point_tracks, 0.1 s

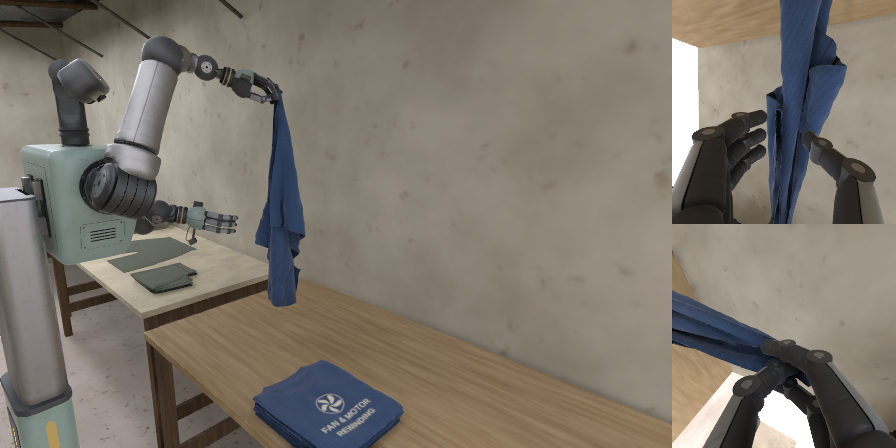R -207 -433 1415, 87 25 43, 21 -97 14, 0, tips 0 10 139, 23 -14 139, 0 20 152, -23 -14 139. L -363 -6 1447, 93 14 33, -29 -21 93, 40, tips 0 29 145, 23 -28 147, 0 -28 147, -23 -28 147. Base. Camera 804, 1 -97 -24
0: (239.5, 81.2, 1.364)
1: (273.1, 97.9, 1.414)
2: (274.4, 92.5, 1.417)
3: (0.000, 0.010, 0.139)
4: (0.023, -0.014, 0.139)
5: (0.000, 0.020, 0.152)
6: (-0.023, -0.014, 0.139)
10: (193.9, 216.1, 1.408)
11: (229.6, 219.5, 1.475)
12: (230.6, 223.1, 1.419)
13: (0.000, 0.029, 0.145)
14: (0.023, -0.028, 0.147)
15: (0.000, -0.028, 0.147)
16: (-0.023, -0.028, 0.147)
base: (0.000, 0.000, 0.000)

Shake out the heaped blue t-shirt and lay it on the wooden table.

0: (239.4, 81.1, 1.363)
1: (273.0, 97.8, 1.413)
2: (274.4, 92.4, 1.416)
3: (0.000, 0.026, 0.127)
5: (0.000, -0.017, 0.136)
10: (196.8, 217.7, 1.396)
11: (231.7, 220.2, 1.471)
12: (234.3, 223.7, 1.417)
13: (0.000, 0.030, 0.145)
14: (0.023, -0.028, 0.146)
15: (0.000, -0.028, 0.146)
16: (-0.023, -0.028, 0.146)
